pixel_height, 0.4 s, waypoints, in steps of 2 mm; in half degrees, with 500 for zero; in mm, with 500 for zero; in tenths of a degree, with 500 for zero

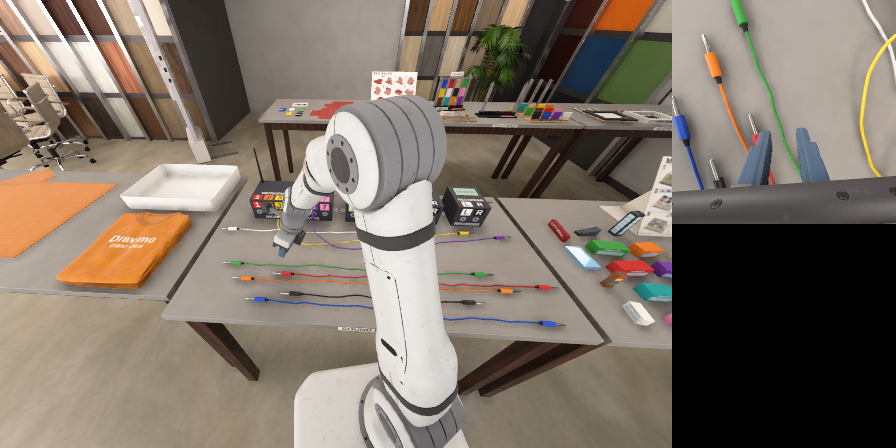R -168 557 480, -32 94 10, 30 0 95, 24. Base. Camera 1490, 0 68 74, 100 0 0

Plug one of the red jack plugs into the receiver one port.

R286258466500473501500 B500500500
